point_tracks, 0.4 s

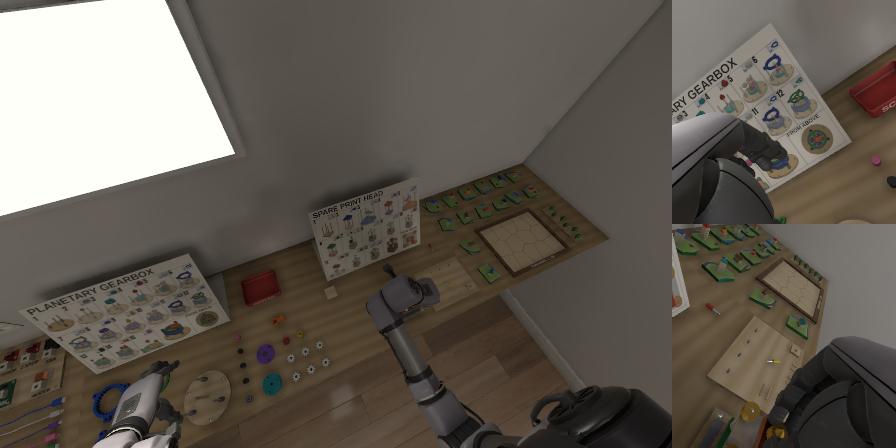R 253 226 775, 0 53 85, 94 -28 18, 9, tips 15 35 124, 22 60 125, 5 58 125, -12 43 56, -28 41 51. L -380 394 568, 0 53 85, 47 75 -47, 96, tips 15 12 123, 26 -105 124, 5 -106 125, -16 -106 122, -40 -102 103. Base. Head -28 58. Camera 910, 0 -53 -85
0: (425.7, 281.4, 0.674)
1: (409.7, 294.9, 0.773)
2: (417.8, 291.9, 0.778)
3: (0.015, 0.035, 0.124)
4: (0.022, 0.060, 0.125)
5: (0.005, 0.058, 0.125)
6: (-0.012, 0.043, 0.056)
7: (-0.028, 0.041, 0.051)
10: (138.1, 394.2, 0.466)
11: (177.4, 418.3, 0.540)
12: (169.8, 365.3, 0.595)
13: (0.015, 0.012, 0.123)
14: (0.026, -0.105, 0.124)
15: (0.005, -0.106, 0.125)
16: (-0.016, -0.106, 0.122)
17: (-0.040, -0.102, 0.103)
base: (0.000, 0.000, 0.000)
head: (-0.488, 1.013)

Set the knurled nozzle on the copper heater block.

0: (426.2, 281.1, 0.672)
1: (413.3, 298.6, 0.765)
2: (414.9, 288.5, 0.782)
3: (0.015, 0.032, 0.125)
4: (0.022, 0.063, 0.125)
5: (0.005, 0.061, 0.125)
7: (-0.027, 0.040, 0.051)
10: (138.3, 394.3, 0.466)
11: (177.6, 418.4, 0.540)
12: (169.9, 365.3, 0.595)
